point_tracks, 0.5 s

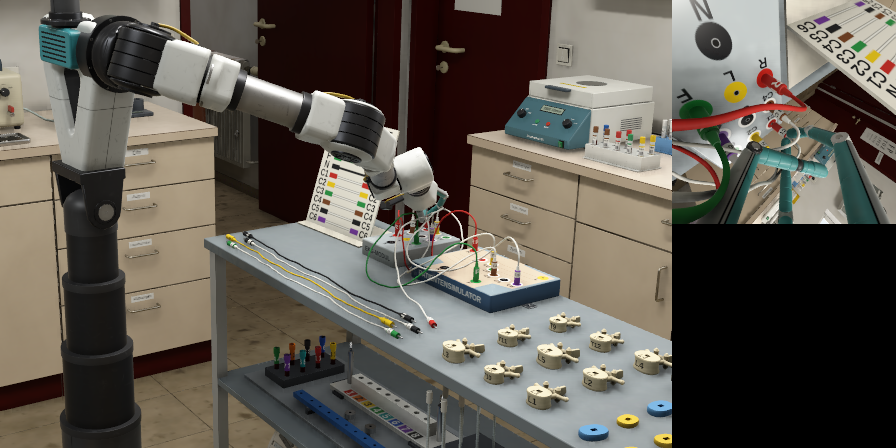R 214 -18 2491, 17 34 93, 12 -94 32, 36, tips 0 53 154, 7 7 198, -7 8 198. Base. Camera 763, 2 -96 -28
0: (420.2, 197.4, 2.380)
1: (424.1, 226.7, 2.482)
2: (426.3, 204.4, 2.500)
3: (0.000, 0.053, 0.154)
4: (0.007, 0.007, 0.198)
5: (-0.007, 0.008, 0.198)
base: (0.000, 0.000, 0.000)

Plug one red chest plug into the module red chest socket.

0: (419.2, 207.1, 2.382)
1: (423.2, 234.2, 2.485)
2: (425.1, 216.2, 2.500)
4: (-0.002, 0.001, 0.194)
5: (0.001, 0.001, 0.194)
